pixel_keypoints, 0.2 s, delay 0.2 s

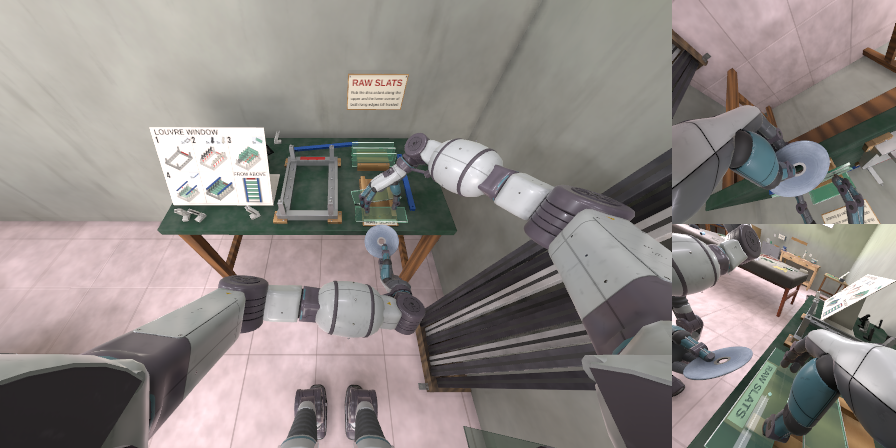R 174 -69 884, 0 74 68, -99 7 -8, 89, tips 24 1 153, 34 111 155, 10 111 153. L 183 97 828, -2 -92 39, -8 -39 -92, 0, tips 26 -46 153, 33 -66 154, 10 -62 152. Base. Head 0 54. Camera 726, 0 -58 -81

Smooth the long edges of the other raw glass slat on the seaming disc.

R547442525554479521531481521t497504501i500500500m499500502 L553600454550548482549553480t495470487i497513495m497510494 B500500500
